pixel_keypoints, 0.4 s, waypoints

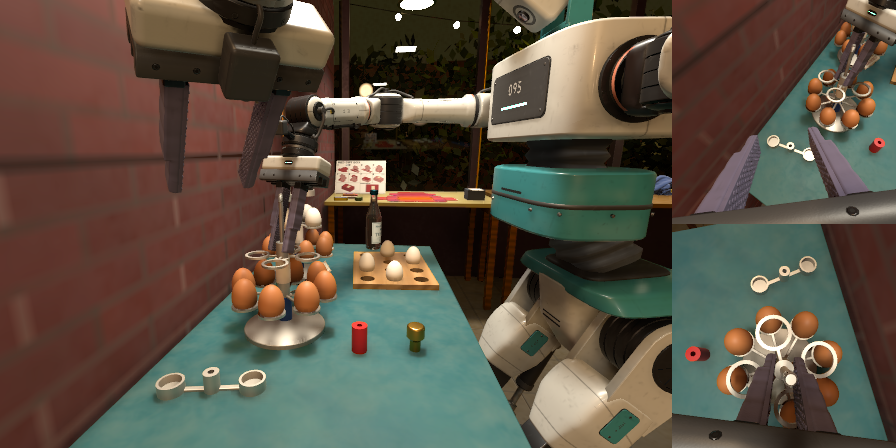R -101 40 647, -16 98 -10, -87 -10 48, 21. L -123 -50 349, -37 57 73, 85 -12 52, 59. Base. Camera 339, -1 -98 -21

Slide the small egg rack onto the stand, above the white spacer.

R456437500460534490431528509 L394261499415421499332426501 B501501500
